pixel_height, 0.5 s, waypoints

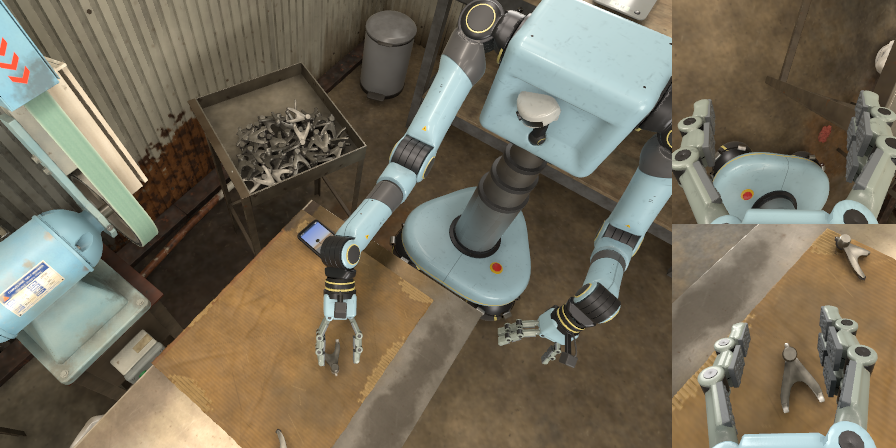R 49 962 234, 1 58 -82, -100 0 -2, 60. L 500 1065 286, -37 91 -19, -89 -29 35, 104. Camera 1067, 4 86 51, 100 -4 0

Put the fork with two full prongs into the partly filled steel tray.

R336362074499500500493 L520349001
